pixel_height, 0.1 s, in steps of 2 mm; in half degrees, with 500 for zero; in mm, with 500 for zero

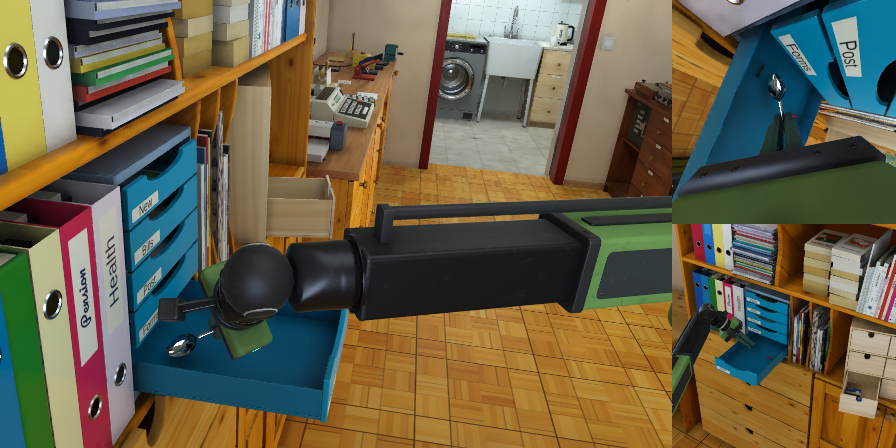R -125 473 710, -27 68 68, -48 -71 52, 6. Camera 1461, 3 39 92, 100 -8 0

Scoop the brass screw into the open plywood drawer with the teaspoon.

R215326491500487491497
